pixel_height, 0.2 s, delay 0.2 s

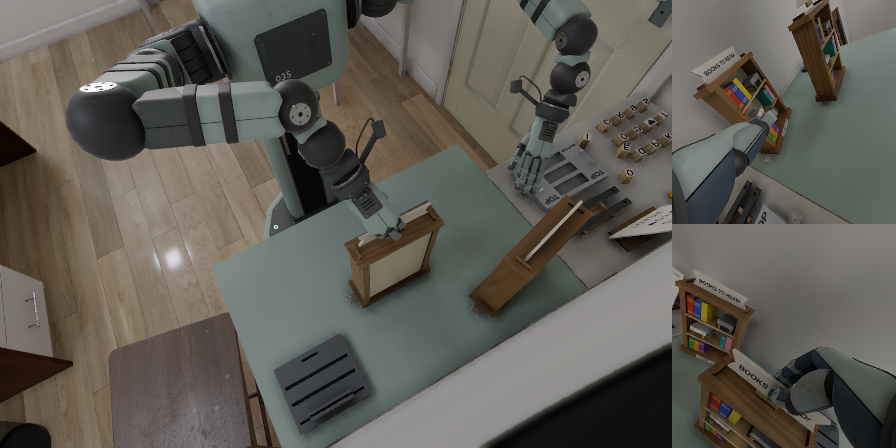R 49 599 305, 30 94 15, 47 -1 -88, 0, tips 12 32 104, 19 45 105, 5 44 105, -8 36 47. L 343 749 526, -30 95 3, 13 1 99, 25, tips 46 -87 63, 23 -121 81, 4 -129 86, -15 -122 82. Base. Camera 891, -8 89 46, 100 9 0

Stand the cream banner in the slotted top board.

R394223290498499498500t501516494i498492497m500492496r500500500 L512162142500500500499t501500500i500500500m500500500r500500500 B500500500
